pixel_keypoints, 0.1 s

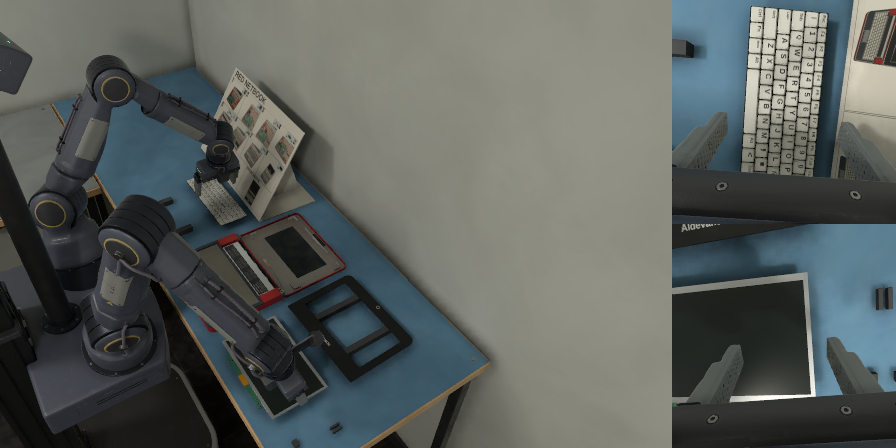R -94 339 1222, 14 52 84, 56 66 -50, 76. L -353 -114 1687, -23 50 84, 82 -36 44, 100. Base. Camera 1160, 5 -73 -68

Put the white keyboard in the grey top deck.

R443709500444710500467763500 L382406501398431501361451501 B500500500
